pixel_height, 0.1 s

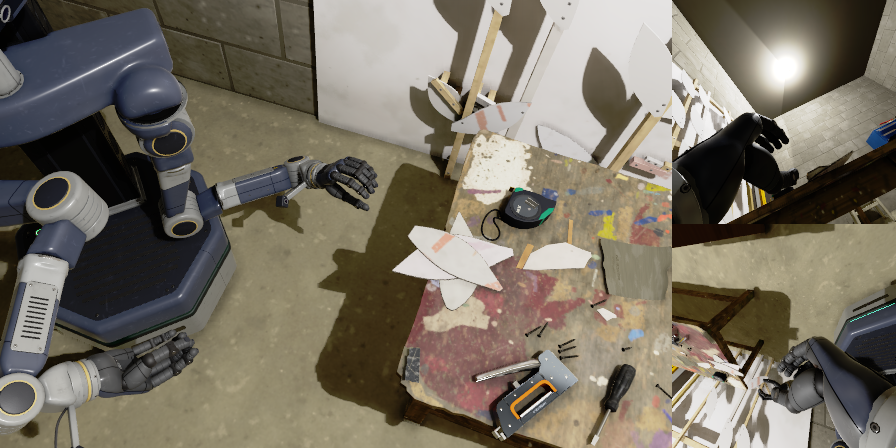R -239 792 243, 83 -2 56, 0 100 4, 24, tips 15 27 124, 21 66 125, 4 67 126, -13 66 121, -28 69 110. L 60 908 601, 77 4 -64, -1 100 4, 40, tips 15 -19 124, 21 -74 125, 4 -74 125, -12 -74 122, -28 -77 109. Camera 928, 0 86 51, 100 0 0

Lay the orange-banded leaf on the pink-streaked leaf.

done
